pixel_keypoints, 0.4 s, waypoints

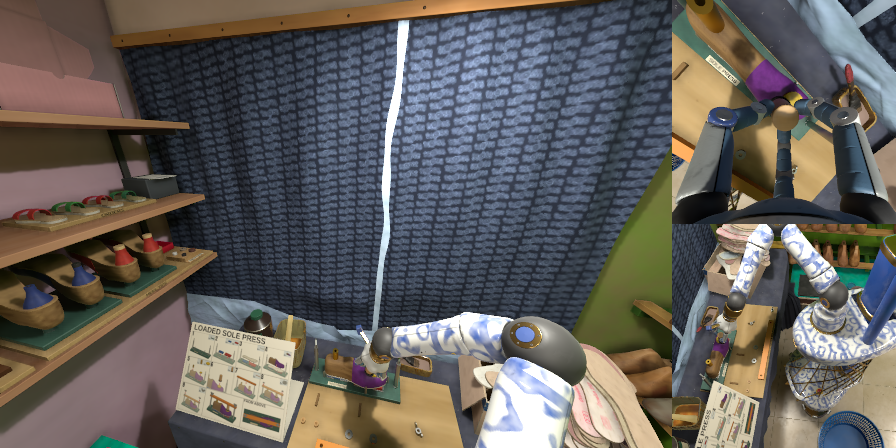R 120 482 773, -5 67 74, 100 -1 7, 27, tips 0 -21 147, 19 11 146, -19 11 146. Base. Head -13 21. Camera 1633, 0 -93 -36

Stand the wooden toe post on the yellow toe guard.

R543689525534699528543700522t500508497i494495497m507495497
